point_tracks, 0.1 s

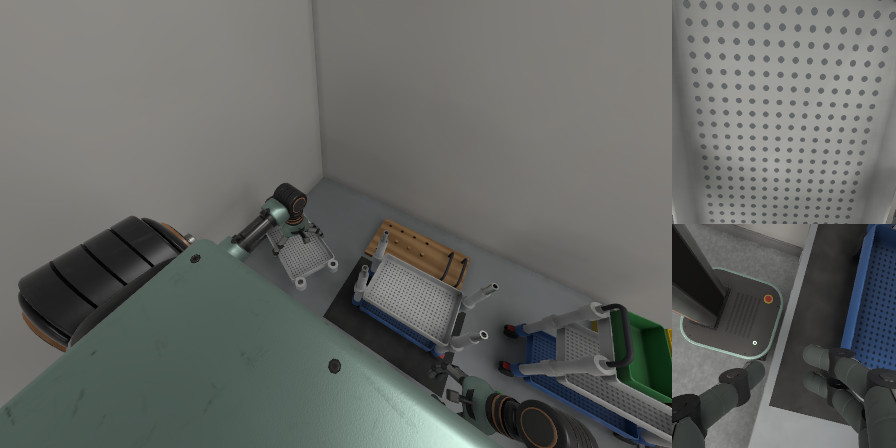R 240 391 535, -35 34 87, 25 -87 44, 30, tips 0 -24 145, 12 23 146, -12 23 147. L -134 75 804, -3 62 79, -85 40 -35, 126, tips 0 88 137, 12 -89 137, -12 -88 137. Base. Head 33 55. Camera 828, 0 -57 -82
0: (482.1, 405.1, 0.430)
1: (435.0, 399.1, 0.524)
2: (436.0, 374.5, 0.546)
3: (0.000, -0.024, 0.145)
4: (0.012, 0.023, 0.146)
5: (-0.012, 0.023, 0.147)
10: (293.9, 223.3, 0.709)
11: (278.7, 253.0, 0.778)
12: (315.5, 235.3, 0.829)
13: (0.000, 0.088, 0.137)
14: (0.012, -0.089, 0.137)
15: (-0.012, -0.088, 0.137)
base: (0.000, 0.000, 0.000)
head: (0.577, 0.960)

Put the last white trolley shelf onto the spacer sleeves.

0: (482.0, 405.3, 0.430)
1: (434.9, 399.3, 0.524)
2: (436.0, 374.6, 0.546)
4: (0.012, 0.024, 0.146)
5: (-0.012, 0.023, 0.146)
10: (286.8, 226.5, 0.686)
11: (268.0, 253.5, 0.757)
12: (309.1, 241.3, 0.803)
13: (0.000, 0.066, 0.146)
14: (0.012, -0.071, 0.145)
15: (-0.012, -0.069, 0.146)
